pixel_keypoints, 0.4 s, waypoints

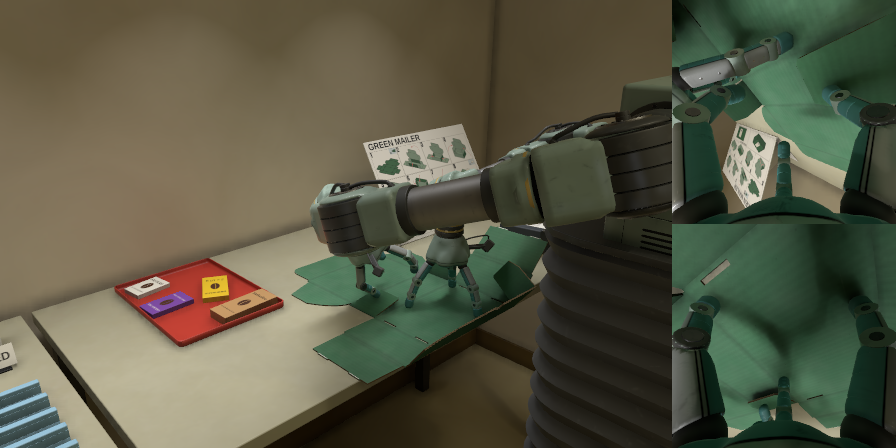R 238 161 1248, 2 94 34, -34 32 -88, 142, tips 0 -82 146, 72 42 146, -71 41 146. L 117 105 1266, 51 57 64, -57 78 -25, 95, tips 0 55 147, 48 -28 146, -48 -28 146. Base. Camera 1367, -3 -94 -33

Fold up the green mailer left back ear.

R611541503614594500603642506t500508503i488496504m503497501 L521497481532579481562511483t500499500i500500500m500500500 B500500500
